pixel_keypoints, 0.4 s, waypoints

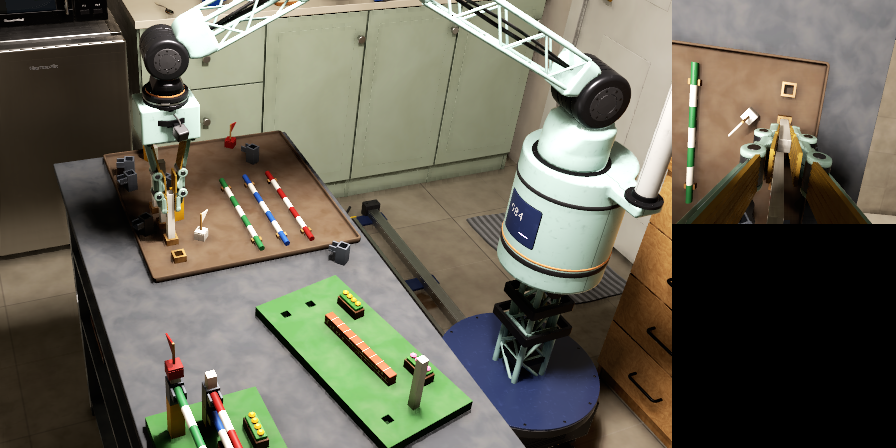R -356 -51 1765, -8 81 58, -91 17 -38, 15. Base. Camera 1122, 9 -81 -58

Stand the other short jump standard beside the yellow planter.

R334360480342433481329436482 B500500500
